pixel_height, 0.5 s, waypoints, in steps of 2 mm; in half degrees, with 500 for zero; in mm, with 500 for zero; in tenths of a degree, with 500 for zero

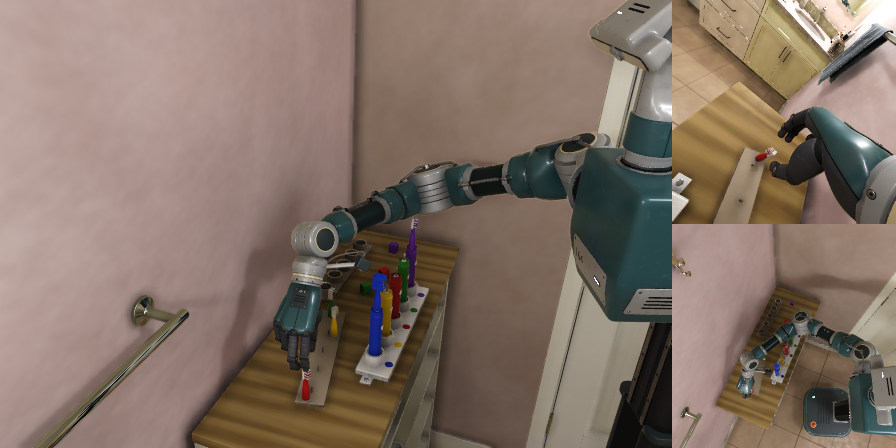R -50 727 853, 1 100 0, -29 0 -96, 39, tips 15 19 124, 23 74 125, 6 74 125, -10 40 66, -21 39 60. Base. Camera 1703, 0 46 89, 100 -1 0

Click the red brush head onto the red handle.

R305360481500500501496t500503500i500497500m500497500r500500499l500500500 B500500500
